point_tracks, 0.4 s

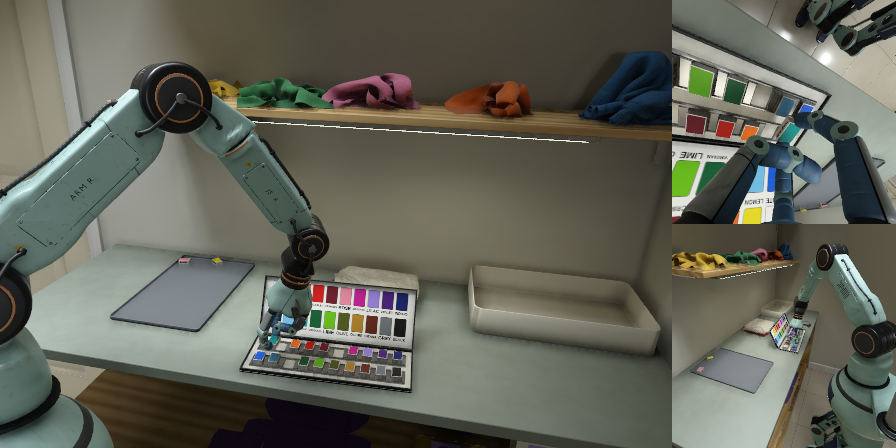R -123 243 1038, -27 87 41, -93 -35 12, 34, tips 0 28 102, 20 10 147, -21 10 146. Base. Camera 1476, 2 -93 -36
0: (290.1, 292.4, 0.989)
1: (288.4, 343.6, 1.035)
2: (265.1, 334.0, 1.041)
3: (0.000, 0.028, 0.102)
4: (0.020, 0.010, 0.147)
5: (-0.021, 0.010, 0.146)
base: (0.000, 0.000, 0.000)

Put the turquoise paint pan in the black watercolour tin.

0: (306.0, 303.3, 0.978)
1: (300.6, 353.7, 1.024)
2: (283.2, 347.6, 1.026)
4: (0.009, 0.009, 0.143)
5: (-0.012, 0.009, 0.142)
